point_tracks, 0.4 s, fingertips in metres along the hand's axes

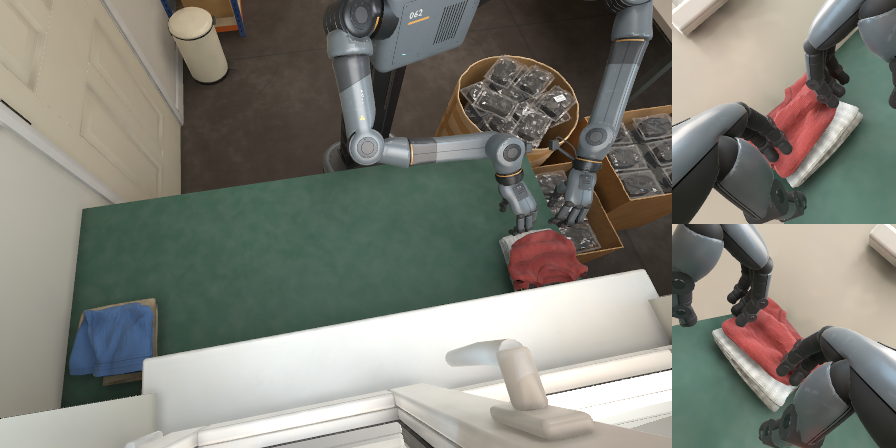R 502 -20 977, 8 49 87, 47 74 -47, 51, tips 17 12 124, 27 80 125, 6 80 125, -16 81 121. L 624 -35 982, -6 53 85, 13 -84 53, 44, tips 17 -18 123, 26 -77 125, 6 -80 125, -16 -81 121. Base. Camera 974, 1 -38 -93
0: (528.4, 191.9, 0.873)
1: (502.5, 207.0, 0.993)
2: (520.5, 225.4, 0.960)
3 thumb: (0.017, 0.012, 0.124)
4 index: (0.027, 0.080, 0.125)
5 middle: (0.006, 0.080, 0.125)
6 ring: (-0.016, 0.081, 0.121)
10: (580.9, 184.6, 0.881)
11: (550.6, 201.7, 0.999)
12: (555.3, 220.1, 0.965)
13 thumb: (0.017, -0.018, 0.123)
14 index: (0.026, -0.077, 0.125)
15 middle: (0.006, -0.080, 0.125)
16 ring: (-0.016, -0.081, 0.121)
base: (0.000, 0.000, 0.000)

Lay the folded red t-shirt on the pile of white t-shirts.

0: (538.4, 194.8, 0.851)
1: (507.2, 209.1, 0.971)
2: (526.4, 228.0, 0.942)
4 index: (0.027, 0.081, 0.125)
5 middle: (0.006, 0.081, 0.125)
10: (586.2, 188.2, 0.856)
11: (557.1, 202.5, 0.978)
12: (560.0, 223.9, 0.944)
13 thumb: (0.016, -0.013, 0.123)
14 index: (0.026, -0.081, 0.125)
15 middle: (0.006, -0.081, 0.125)
